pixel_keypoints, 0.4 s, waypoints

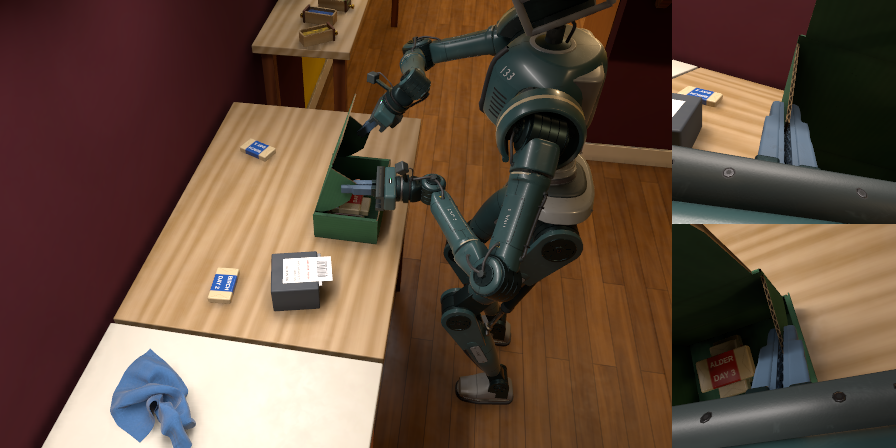R 72 -248 1638, -59 45 67, 30 -65 69, 3. L 25 -90 1494, -100 -3 8, 8 -71 70, 3. Base. Camera 1147, -2 -72 -70

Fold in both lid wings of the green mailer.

R564340517534380516536375513 L567468510519460512518466515 B500500500
